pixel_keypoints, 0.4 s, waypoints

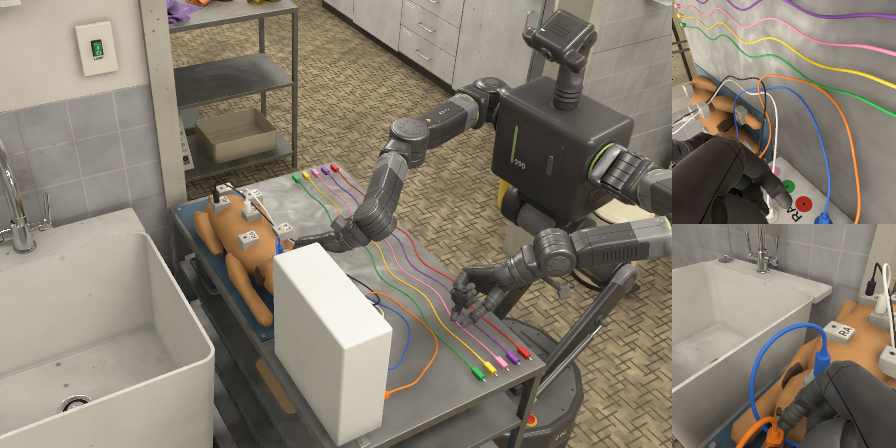R -83 124 1550, -39 91 14, -77 -41 49, 1, tips 15 35 123, 16 57 125, 7 45 63, -10 43 56, -22 42 51. L 245 186 1408, -65 75 -14, 43 21 -88, 10, tips 15 -29 124, 15 -64 125, 7 -44 74, -10 -40 66, -21 -39 59. Base. Camera 1141, 4 -80 -60

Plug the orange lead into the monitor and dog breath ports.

R483513501463589503459584501t505531485i506468483m500499501r500500499l501499500 L660571499628644498617635502t500500500i500499500m500500500r500500500l500500500 B500500500
